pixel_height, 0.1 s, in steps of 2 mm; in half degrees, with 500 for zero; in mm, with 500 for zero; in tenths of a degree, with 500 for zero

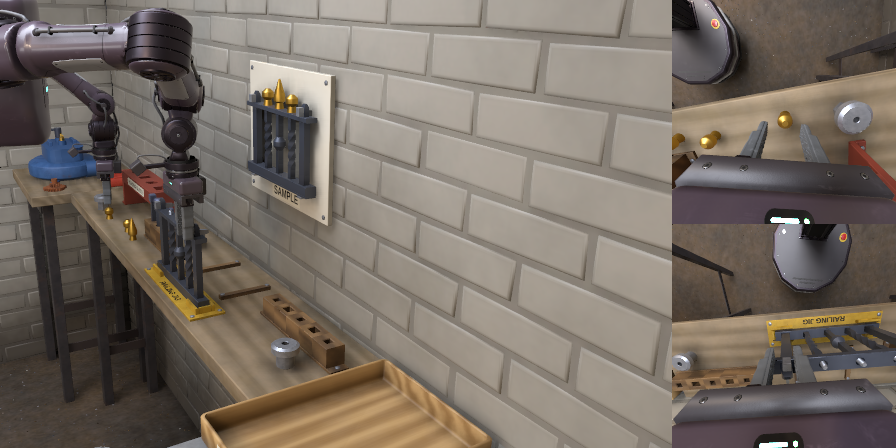R -302 455 1308, 0 100 0, -53 0 85, 26. L -675 571 1936, -1 100 -1, -28 0 96, 46. Base. Camera 1458, 1 31 95, 100 -3 0

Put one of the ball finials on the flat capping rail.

R183231502500496500500 L107199440 B500500500
